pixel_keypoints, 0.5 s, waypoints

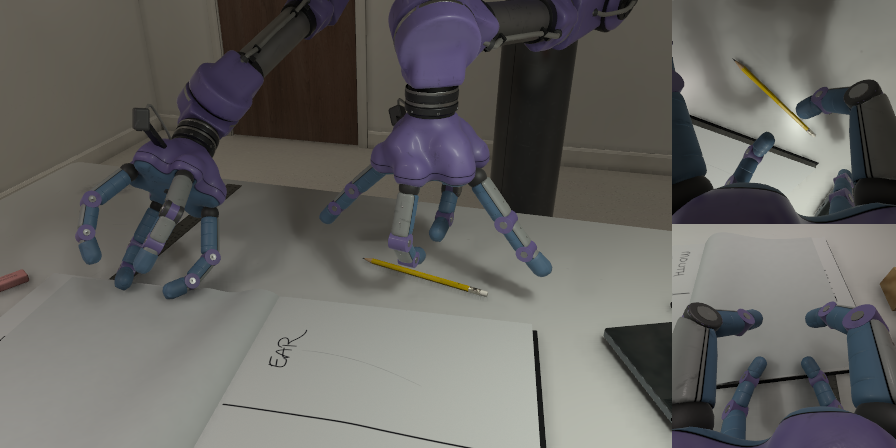R -244 54 730, -27 85 -44, -51 26 82, 80, tips 0 -50 179, 50 0 179, 0 50 179, -50 0 179. L 115 32 763, 4 89 46, 50 -42 76, 45, tips 0 33 164, 146 0 158, 0 -31 163, -141 0 162. Camera 430, -4 -89 -46

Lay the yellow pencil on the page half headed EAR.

R341450509316555501293583517t500500500i500500500m495515503r497502500 L592422508597537503580567513t500496499i500500500m500505501r495500495
